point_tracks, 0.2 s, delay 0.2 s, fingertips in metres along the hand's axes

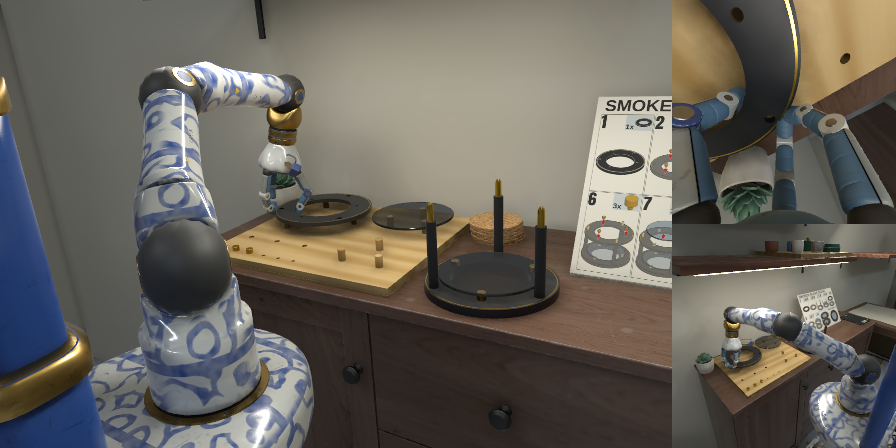R -132 -33 1295, -13 93 35, -99 -15 5, 23, tips 0 -48 146, 5 3 145, -3 3 145. Base. Camera 431, -9 -94 -33
0: (279.6, 154.5, 1.253)
1: (284.2, 209.3, 1.293)
2: (264.7, 206.3, 1.296)
3 thumb: (0.000, -0.048, 0.146)
4 index: (0.005, 0.003, 0.145)
5 middle: (-0.003, 0.003, 0.145)
base: (0.000, 0.000, 0.000)

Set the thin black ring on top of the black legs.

0: (279.2, 153.2, 1.252)
1: (288.9, 208.8, 1.292)
2: (259.7, 204.4, 1.296)
3 thumb: (0.000, 0.001, 0.124)
4 index: (-0.037, -0.022, 0.085)
5 middle: (0.041, -0.023, 0.083)
